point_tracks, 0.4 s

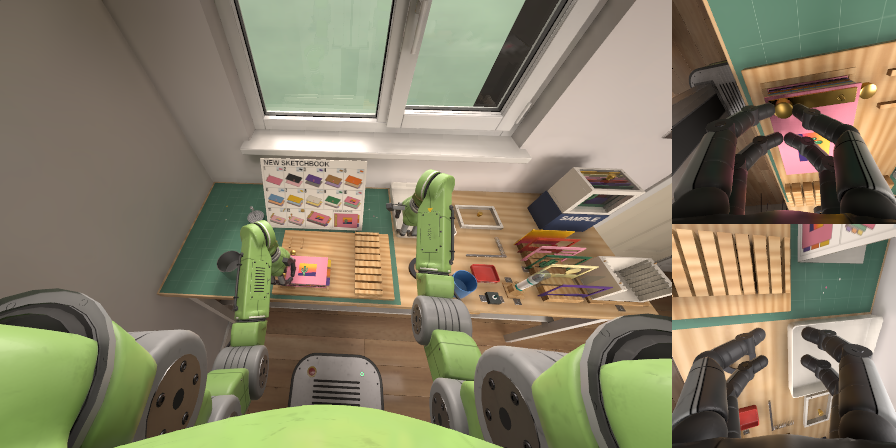R 237 -2 792, -3 35 94, 5 -94 35, 39, tips 19 -28 147, 18 28 147, -18 28 147, -18 -28 147. L -176 185 803, 14 60 79, 25 -79 56, 17, tips 18 16 147, 18 -18 147, -18 -8 144, -18 8 144. Base. Head 2 55. Camera 834, 0 -58 -82
0: (414.5, 208.6, 0.680)
1: (402.6, 230.5, 0.782)
2: (401.7, 214.7, 0.802)
3: (0.019, -0.028, 0.147)
4: (0.018, 0.028, 0.147)
5: (-0.018, 0.028, 0.147)
6: (-0.018, -0.028, 0.147)
10: (274.1, 258.9, 0.709)
11: (287.9, 270.0, 0.814)
12: (284.0, 279.5, 0.793)
13: (0.018, 0.016, 0.147)
14: (0.018, -0.018, 0.147)
15: (-0.018, -0.008, 0.144)
16: (-0.018, 0.008, 0.144)
base: (0.000, 0.000, 0.000)
head: (0.042, 0.954)

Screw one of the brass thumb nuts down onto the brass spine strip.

0: (414.5, 208.7, 0.679)
1: (402.6, 230.5, 0.781)
2: (401.7, 214.8, 0.802)
5: (-0.018, 0.027, 0.147)
10: (274.1, 259.1, 0.709)
11: (285.6, 276.8, 0.799)
12: (279.6, 279.2, 0.794)
13: (0.018, 0.009, 0.145)
14: (0.016, -0.009, 0.144)
